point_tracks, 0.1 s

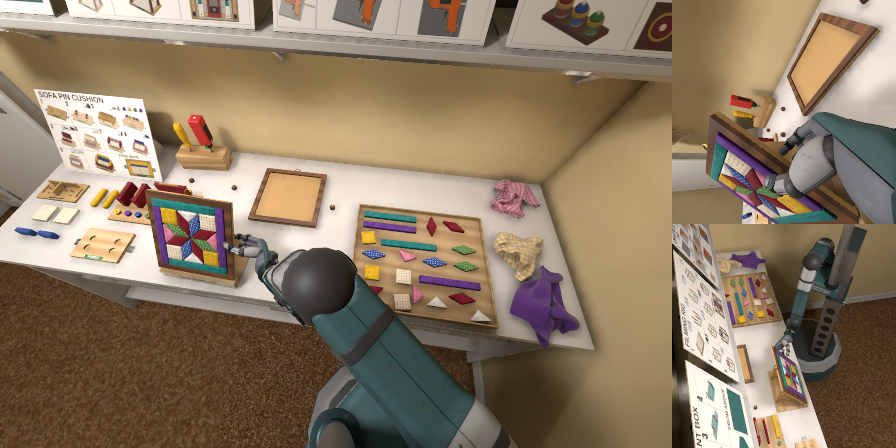R -298 49 764, -95 -30 -2, 11 -40 91, 21, tips 15 22 125, 16 72 125, 6 43 74. Base. Head 46 58. Camera 821, 0 -53 -85
0: (270.9, 252.9, 0.767)
1: (227.4, 243.6, 0.745)
2: (233.9, 237.1, 0.782)
3: (0.015, 0.022, 0.125)
4: (0.016, 0.072, 0.125)
5: (0.006, 0.043, 0.074)
base: (0.000, 0.000, 0.000)
head: (0.804, 1.011)

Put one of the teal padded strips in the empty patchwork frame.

0: (276.2, 254.1, 0.765)
1: (232.8, 244.5, 0.744)
2: (239.2, 237.9, 0.781)
3: (0.015, 0.022, 0.124)
4: (0.016, 0.071, 0.125)
5: (0.006, 0.044, 0.074)
